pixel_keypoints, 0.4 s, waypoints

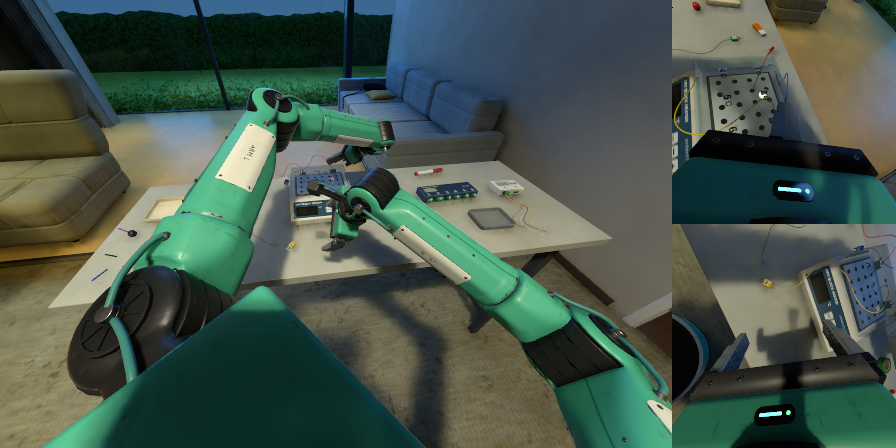R -18 4 577, -40 28 87, 8 -94 34, 110. L -20 -232 821, -79 21 57, 27 -72 64, 0. Camera 514, 0 -74 -67

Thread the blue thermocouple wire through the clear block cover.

R513478500 L523389503495405501494410501
